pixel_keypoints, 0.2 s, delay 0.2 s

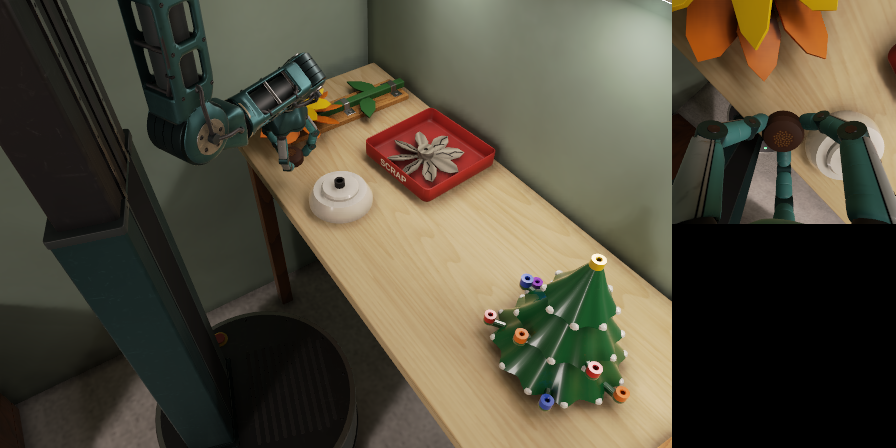R -95 -148 1149, 9 61 79, 80 43 -42, 40, tips 0 -29 151, 25 14 151, -25 14 151. Base. Camera 805, -6 -68 -73

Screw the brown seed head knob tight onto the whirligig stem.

R440275473443332478461341488t500532483i463478474m537478474 B500500500
